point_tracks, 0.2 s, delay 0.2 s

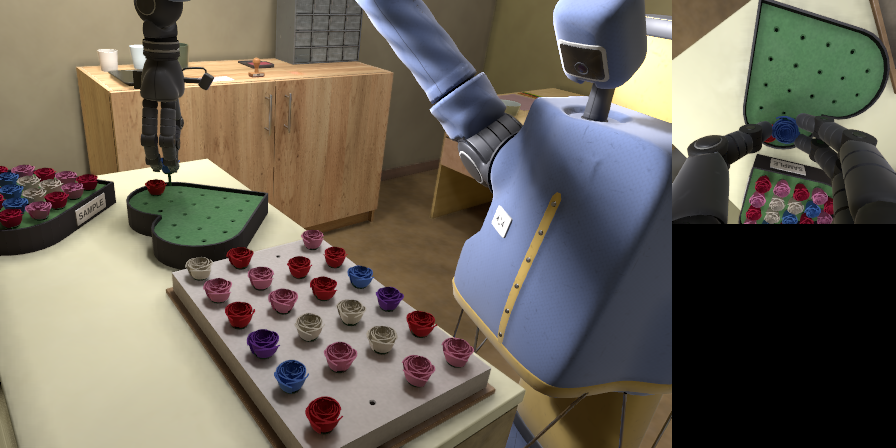R -310 -125 983, -7 90 42, 4 43 -90, 28, tips 0 -26 176, 15 25 178, -15 25 178. Base. Camera 1256, 8 -89 -44
0: (163.1, 90.0, 0.932)
1: (170.3, 151.5, 1.004)
2: (163.9, 159.7, 0.961)
3: (0.000, -0.026, 0.176)
4: (0.015, 0.025, 0.178)
5: (-0.015, 0.025, 0.178)
base: (0.000, 0.000, 0.000)

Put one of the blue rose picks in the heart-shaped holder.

0: (163.2, 102.7, 0.942)
1: (169.4, 164.0, 1.008)
2: (164.9, 170.0, 0.978)
3: (0.000, -0.019, 0.174)
4: (0.015, 0.019, 0.176)
5: (-0.015, 0.018, 0.176)
